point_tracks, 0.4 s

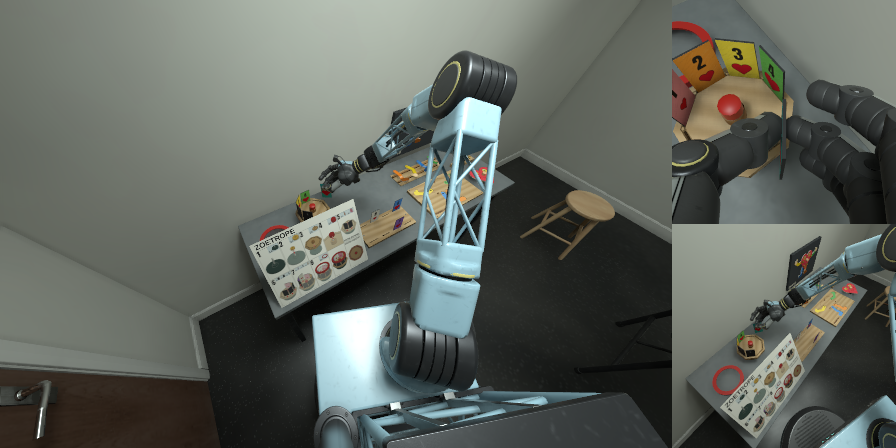R -47 -183 1052, -75 32 58, 13 -79 60, 0, tips 0 -12 176, 30 26 178, 0 9 177, -30 26 178. Camera 917, 0 -59 -81
0: (344.9, 172.7, 0.983)
1: (324.7, 185.6, 1.046)
2: (325.3, 182.7, 1.058)
3: (0.000, -0.012, 0.176)
4: (0.030, 0.026, 0.178)
5: (0.000, 0.009, 0.177)
6: (-0.030, 0.026, 0.178)

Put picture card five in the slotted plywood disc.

0: (333.3, 174.4, 1.000)
1: (314.5, 185.7, 1.069)
2: (315.7, 182.9, 1.081)
3: (0.000, -0.001, 0.171)
5: (0.000, -0.007, 0.169)
